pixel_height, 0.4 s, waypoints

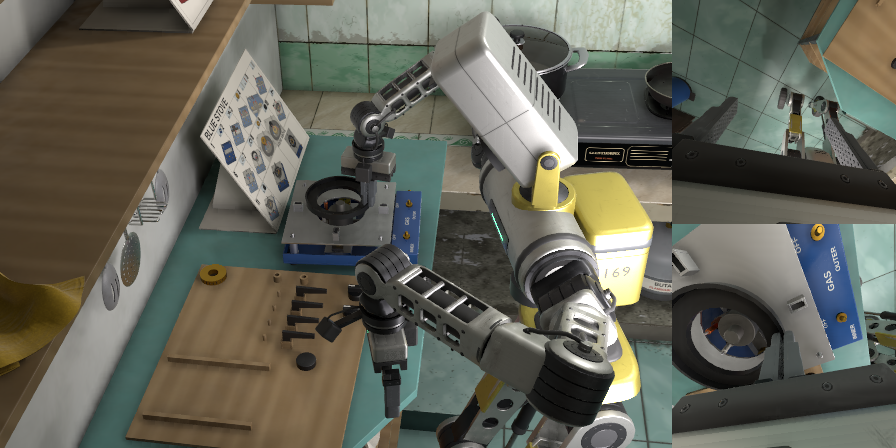R 15 1212 1668, -1 100 0, 95 1 -32, 3. L 25 1017 947, 0 100 0, -11 0 99, 110. Base. Camera 1338, -3 61 79, 100 5 0

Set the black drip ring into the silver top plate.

R370202114500499499497 L385378321 B500500500
